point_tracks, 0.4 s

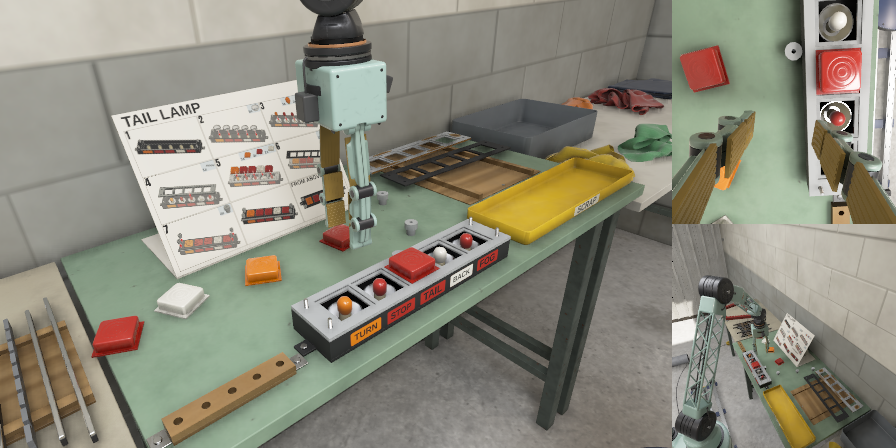R 17 -4 719, 6 89 46, 45 39 -81, 72. Base. Camera 444, -5 -88 -46
0: (342.0, 146.8, 0.663)
1: (333.1, 209.9, 0.756)
2: (360.5, 232.5, 0.681)
base: (0.000, 0.000, 0.000)

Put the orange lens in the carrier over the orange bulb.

0: (279.4, 147.1, 0.689)
1: (281.7, 206.3, 0.786)
2: (293.3, 231.6, 0.703)
